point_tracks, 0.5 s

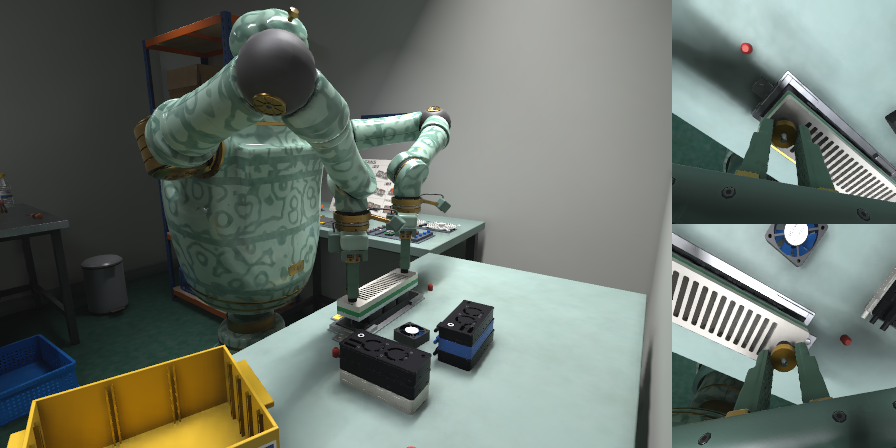R 32 125 745, 1 98 22, 4 22 -97, 24. L 162 88 897, 1 98 21, -20 21 -96, 23. Base. Camera 1179, -1 -98 -22
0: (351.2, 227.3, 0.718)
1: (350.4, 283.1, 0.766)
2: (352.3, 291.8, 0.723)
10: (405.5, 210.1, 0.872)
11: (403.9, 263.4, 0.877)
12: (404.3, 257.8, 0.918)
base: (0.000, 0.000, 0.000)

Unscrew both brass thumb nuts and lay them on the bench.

0: (351.5, 225.3, 0.717)
1: (349.3, 282.5, 0.759)
2: (354.1, 288.6, 0.728)
10: (406.1, 208.6, 0.871)
11: (405.7, 261.3, 0.881)
12: (403.1, 257.1, 0.912)
